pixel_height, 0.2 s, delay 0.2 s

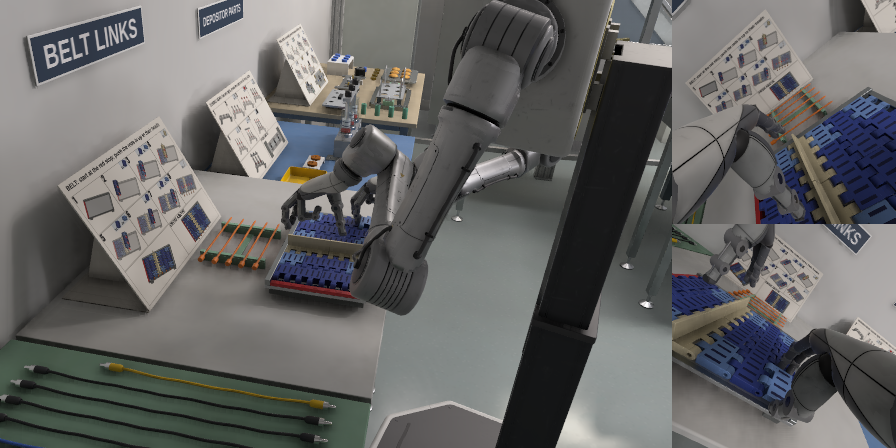R 127 671 1244, -21 98 2, -96 -21 19, 47, tips 13 18 134, 26 80 136, 7 81 136, -11 47 60. L -8 613 1098, 0 100 0, 98 0 -18, 104, tips 9 10 133, 26 -110 135, 7 -113 135, -11 -44 71. Base. Camera 729, 3 48 87, 100 -6 0

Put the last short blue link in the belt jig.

R369219058500500500508t499495500i500506500m500506500r500499502 L315225116t500500500i500498500m500500500r500500500 B500500500
